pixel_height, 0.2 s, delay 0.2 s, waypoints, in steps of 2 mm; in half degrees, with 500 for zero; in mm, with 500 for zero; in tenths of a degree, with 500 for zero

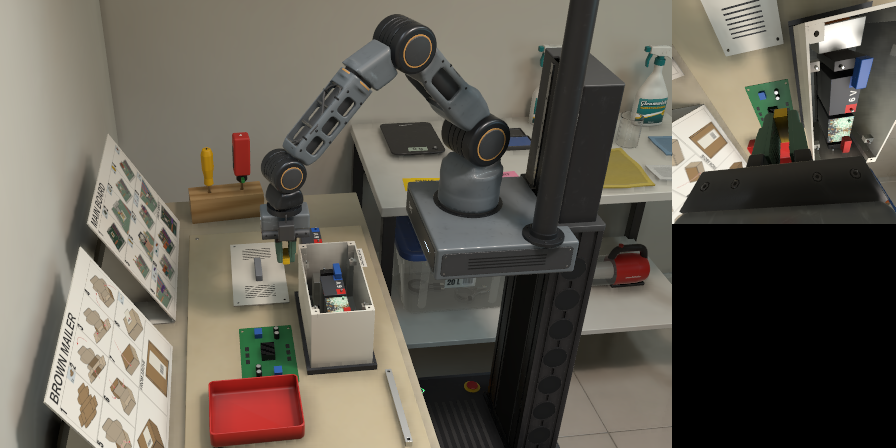R -87 926 1398, 0 100 -1, 99 0 14, 14. Base. Camera 1920, 1 52 85, 100 -2 0

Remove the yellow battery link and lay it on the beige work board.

R265275463500501501486 B500500499
